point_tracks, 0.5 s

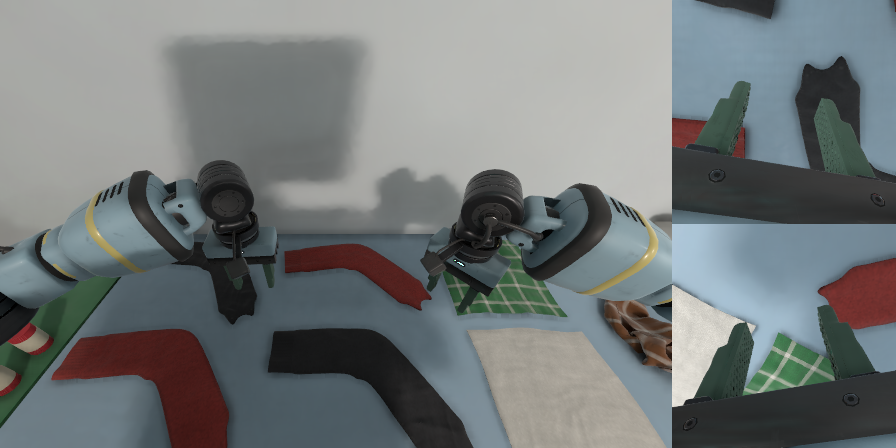R 208 131 473, 0 77 64, -68 -47 56, 52. L -160 112 499, 0 77 64, -100 4 -5, 52. Base. Head 0 40. Camera 1337, 0 -76 -65
0: (468.4, 247.9, 0.396)
1: (465.4, 305.9, 0.453)
2: (429.4, 281.7, 0.494)
10: (238.9, 235.0, 0.422)
11: (234.9, 281.0, 0.498)
12: (272.1, 279.2, 0.501)
base: (0.000, 0.000, 0.000)
head: (0.001, 0.699)

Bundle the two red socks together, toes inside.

0: (469.9, 248.7, 0.394)
1: (466.6, 306.7, 0.451)
2: (430.3, 282.3, 0.491)
10: (239.0, 235.5, 0.420)
11: (234.9, 281.5, 0.495)
12: (272.3, 279.7, 0.498)
base: (0.017, 0.006, 0.000)
